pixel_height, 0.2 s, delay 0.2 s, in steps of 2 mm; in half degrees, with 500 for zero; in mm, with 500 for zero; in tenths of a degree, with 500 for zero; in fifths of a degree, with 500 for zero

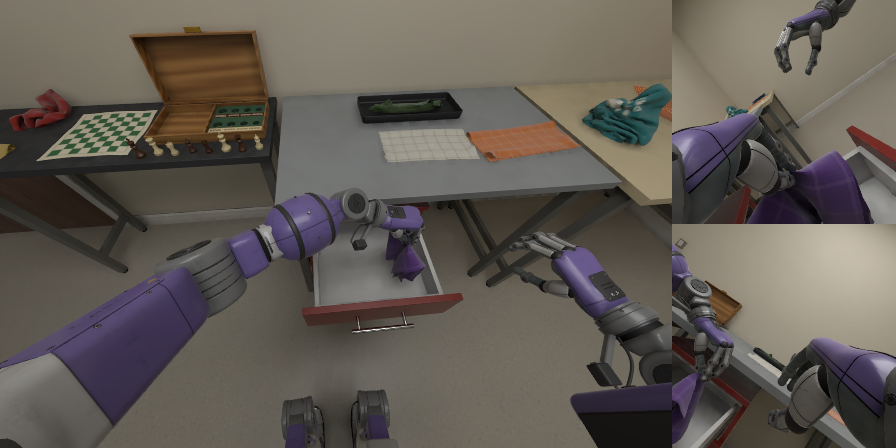R 367 409 200, -19 74 64, -21 -67 71, 34, tips 15 22 125, 21 71 125, 4 72 125, -13 72 122. L 198 508 307, 39 92 3, -92 39 -8, 0, tips 15 -38 125, 23 -51 126, 5 -51 126, -13 -47 122. Base. Head -5 55. Camera 1261, 0 82 57, 100 0 0

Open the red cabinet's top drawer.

R518259426t500499500m500500500r500500500 L391239378497500530500t504467484i495521489m500511494r500500500 B500500500
